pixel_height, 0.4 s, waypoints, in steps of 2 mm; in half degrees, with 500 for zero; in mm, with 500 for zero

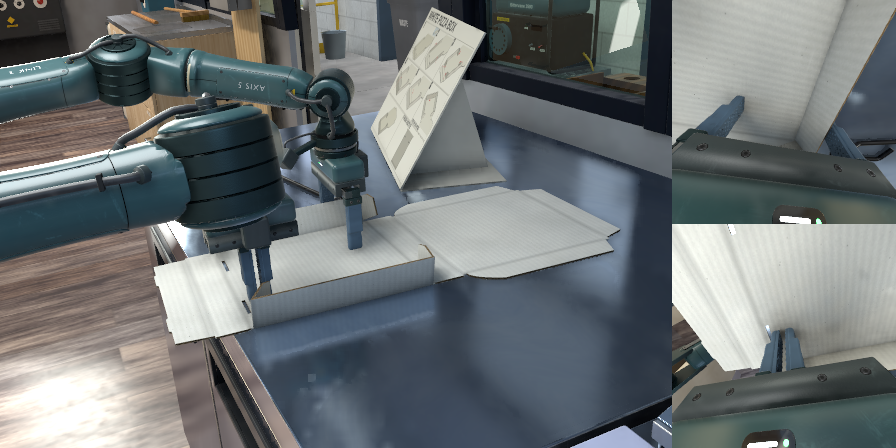R -129 420 786, 2 100 -4, 94 -1 34, 7. L -23 422 988, 0 100 4, -34 -4 94, 105. Camera 1339, -3 39 92, 100 7 0

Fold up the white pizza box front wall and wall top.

R203281464501500500540 L342237450504499503480
